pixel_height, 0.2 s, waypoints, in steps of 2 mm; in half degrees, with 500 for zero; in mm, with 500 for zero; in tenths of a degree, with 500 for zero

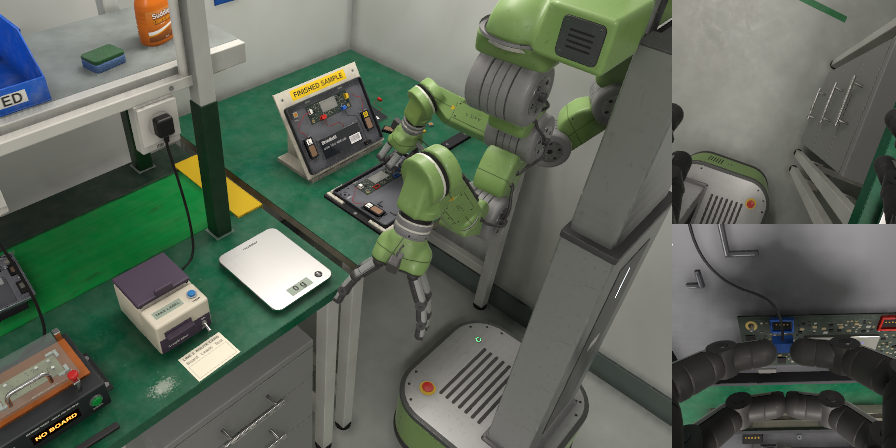R 182 944 1341, -22 94 24, -73 0 -69, 7, tips 18 -11 131, 18 12 131, -18 7 130, -18 -6 130. L 102 779 679, -25 93 -29, -90 -11 42, 126, tips 18 74 147, 18 -74 147, -18 -74 147, -18 74 147. Base. Camera 1746, 2 65 76, 100 -3 0

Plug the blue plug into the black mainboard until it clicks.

R391165399500500500493t500505497i500492495m500495497r500505497 L381309484500501500500 B500500500
